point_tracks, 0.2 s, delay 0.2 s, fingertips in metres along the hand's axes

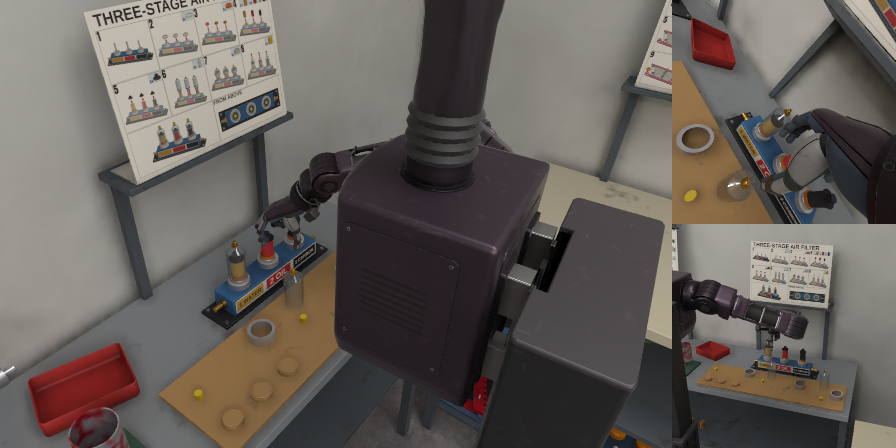R -117 39 1100, -2 81 58, -97 -17 20, 56, tips 12 5 105, 20 74 105, 6 73 105, -8 34 55, -18 33 50. Base. Camera 852, 2 -82 -58
0: (276.7, 193.1, 1.031)
1: (296.4, 244.6, 1.093)
2: (262.1, 238.3, 1.108)
3 thumb: (0.012, 0.005, 0.105)
4 index: (0.020, 0.074, 0.105)
5 middle: (0.006, 0.073, 0.105)
6 ring: (-0.008, 0.034, 0.055)
7 little: (-0.018, 0.033, 0.050)
base: (0.000, 0.000, 0.000)

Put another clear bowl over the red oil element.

0: (289.8, 212.4, 1.054)
1: (308.3, 262.7, 1.113)
2: (275.1, 255.1, 1.132)
3 thumb: (0.013, 0.004, 0.105)
5 middle: (0.006, 0.074, 0.105)
7 little: (-0.017, 0.033, 0.050)
